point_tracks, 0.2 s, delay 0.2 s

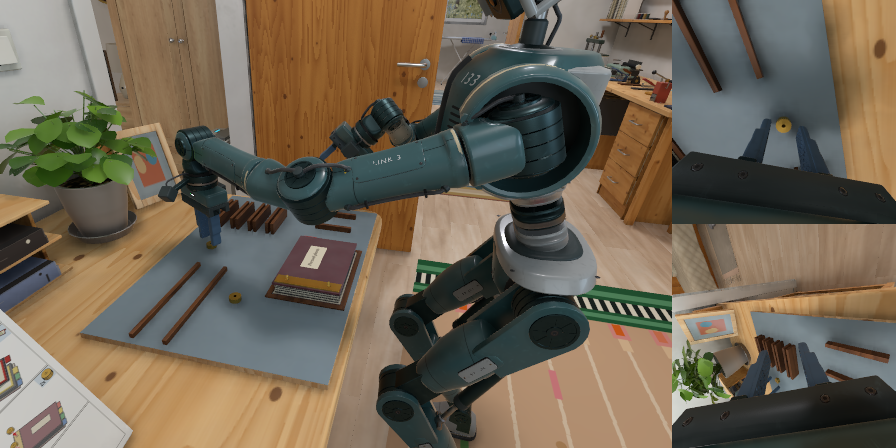R -29 -140 991, -72 56 41, 68 67 28, 40. L -278 25 850, -3 88 48, -74 -34 58, 36. Base. Camera 1255, 3 -88 -48
0: (358.2, 138.3, 0.942)
1: (315.5, 160.2, 0.983)
2: (331.6, 176.8, 1.000)
10: (201.4, 184.3, 0.792)
11: (202.3, 230.1, 0.866)
12: (216.1, 239.2, 0.834)
base: (0.000, 0.000, 0.000)

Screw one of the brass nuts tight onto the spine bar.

10: (202.3, 190.2, 0.799)
11: (203.0, 235.2, 0.873)
12: (216.8, 244.4, 0.840)
